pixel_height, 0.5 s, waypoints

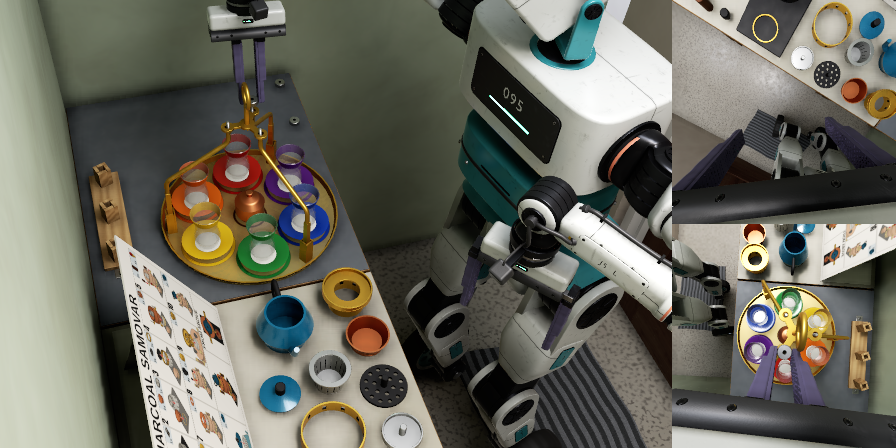R -99 1062 1197, 5 97 -24, -98 0 -21, 22. L 318 1094 750, 0 100 0, -83 0 55, 128. Base. Camera 1352, 4 76 65, 100 -5 0

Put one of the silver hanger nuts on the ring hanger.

R250097283500502500478 L506316259500501500500 B500500500
